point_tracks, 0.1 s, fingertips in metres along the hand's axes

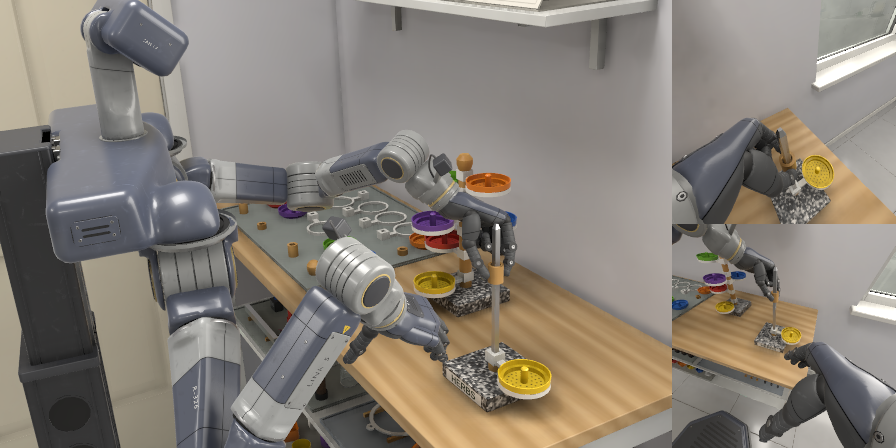R 73 169 1067, -22 67 71, 90 -14 41, 96, tips 15 -12 123, 21 106 124, 4 106 125, -13 107 122, -28 104 102. L 258 73 1262, 17 98 -10, -97 15 -19, 10, tips 16 -29 124, 16 -63 125, 6 -45 63, -10 -43 56, -22 -42 51. Base. Camera 1631, -7 -93 -37
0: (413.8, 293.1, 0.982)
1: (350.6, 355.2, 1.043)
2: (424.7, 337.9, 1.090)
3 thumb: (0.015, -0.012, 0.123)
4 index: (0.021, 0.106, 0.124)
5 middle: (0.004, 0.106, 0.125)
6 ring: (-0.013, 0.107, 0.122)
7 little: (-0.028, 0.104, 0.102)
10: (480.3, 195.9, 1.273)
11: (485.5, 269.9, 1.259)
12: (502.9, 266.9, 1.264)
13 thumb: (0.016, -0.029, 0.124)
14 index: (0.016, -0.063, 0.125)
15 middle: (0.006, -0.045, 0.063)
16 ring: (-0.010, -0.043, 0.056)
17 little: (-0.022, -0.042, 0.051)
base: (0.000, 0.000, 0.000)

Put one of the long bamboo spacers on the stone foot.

0: (413.8, 293.2, 0.982)
1: (350.5, 355.2, 1.043)
2: (424.7, 337.9, 1.090)
10: (480.0, 225.9, 1.293)
11: (488.0, 298.5, 1.280)
12: (499.4, 296.5, 1.284)
13 thumb: (0.017, -0.041, 0.121)
14 index: (0.017, -0.051, 0.122)
16 ring: (-0.010, -0.042, 0.057)
